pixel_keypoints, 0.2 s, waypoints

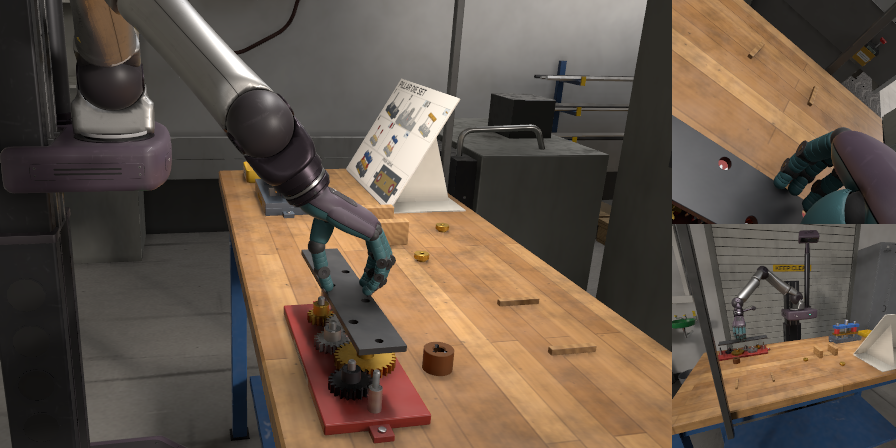R 12 74 863, -4 95 31, 98 -3 22, 38, tips 13 23 124, 21 75 125, 5 79 126, -12 70 122, -28 73 109. Base. Camera 447, 4 -95 -31

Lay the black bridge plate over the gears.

R517472491495606493528603489t506537484i499481495m500485496r500500500l500500500 B500500500
